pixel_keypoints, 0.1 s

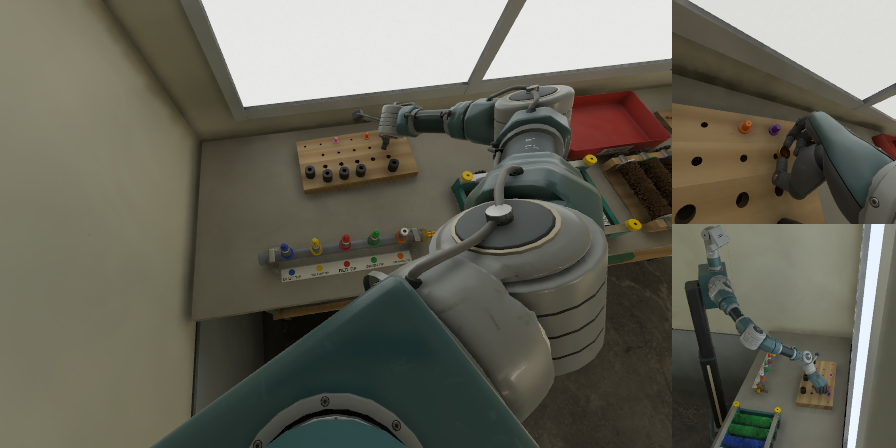R 170 -276 894, 1 40 92, 34 -86 37, 7, tips 18 31 106, 18 62 108, 7 44 68, -10 41 61, -21 40 55. Base. Head -34 66. Camera 753, 0 -40 -91

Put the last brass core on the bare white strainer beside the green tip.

R560321441551369450552363447t499501499i500497499m500500500r500499500l500499501 B500500500
